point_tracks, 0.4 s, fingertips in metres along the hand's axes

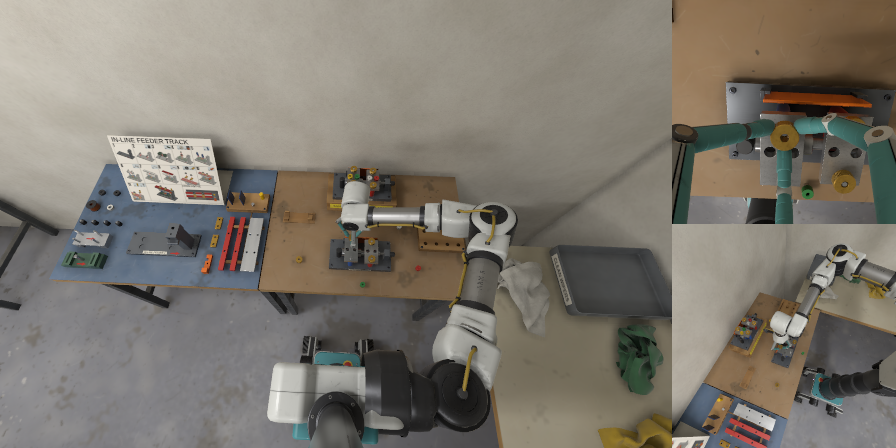R 61 51 1152, 1 45 89, 87 44 -23, 22, tips 0 -16 198, 15 9 199, -15 9 199. Base. Camera 1172, 0 -45 -89
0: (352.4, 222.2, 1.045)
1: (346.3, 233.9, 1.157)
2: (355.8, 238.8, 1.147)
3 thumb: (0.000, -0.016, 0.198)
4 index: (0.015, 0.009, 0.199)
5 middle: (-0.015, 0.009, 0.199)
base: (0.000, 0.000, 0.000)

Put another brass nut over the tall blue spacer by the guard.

0: (351.1, 223.0, 1.055)
1: (347.5, 236.0, 1.165)
2: (353.6, 239.1, 1.158)
3 thumb: (0.000, -0.002, 0.193)
4 index: (-0.006, -0.003, 0.190)
5 middle: (0.005, -0.003, 0.190)
